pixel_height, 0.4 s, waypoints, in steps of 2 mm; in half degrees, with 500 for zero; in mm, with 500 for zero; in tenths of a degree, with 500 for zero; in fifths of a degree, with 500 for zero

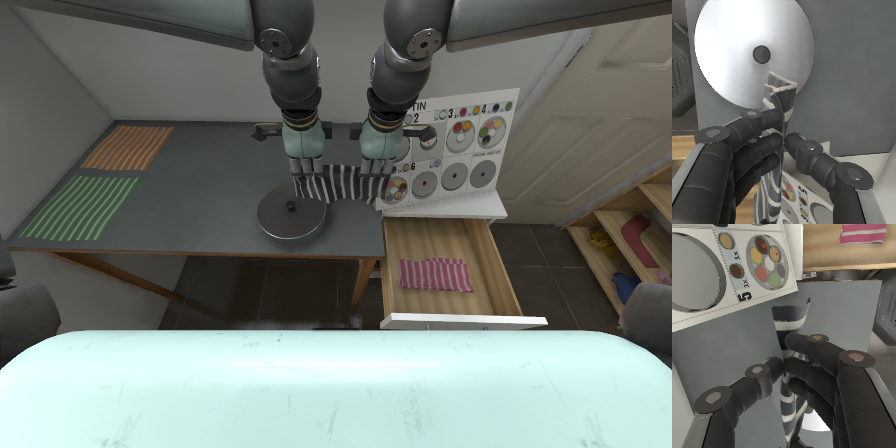R 82 369 389, 0 96 27, 1 27 -96, 0, tips 0 -9 144, 23 10 147, 0 8 145, -23 10 147. L -61 372 393, -1 97 25, -1 -25 97, 0, tips 0 9 145, 23 -10 147, 0 -8 145, -23 -10 147. Base. Head 0 58. Camera 1373, 0 85 53, 100 0 0

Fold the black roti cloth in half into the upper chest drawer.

R371164502499500500500t500504498i500500500m500494498r500500500 L309164500499500500500t500497499i500500500m500506498r500500500 B484378499 E500500
